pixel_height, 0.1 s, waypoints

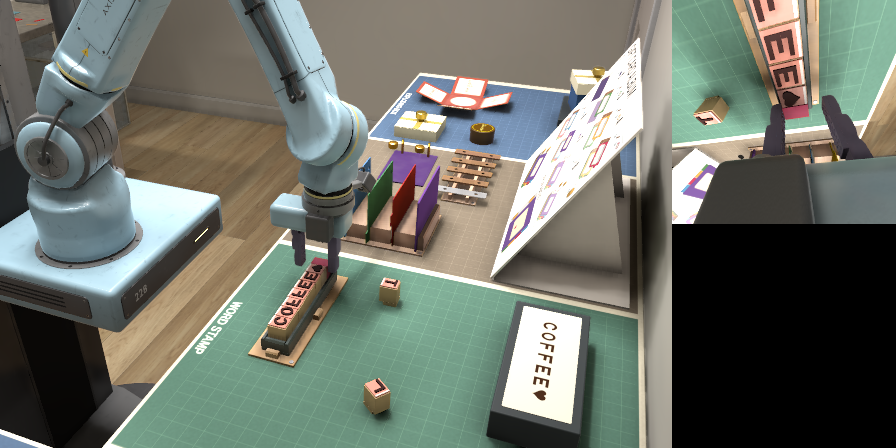R -9 520 763, 1 100 0, -94 1 35, 38. Camera 563, 0 52 86, 100 0 0

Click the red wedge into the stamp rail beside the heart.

R330248064501500501500
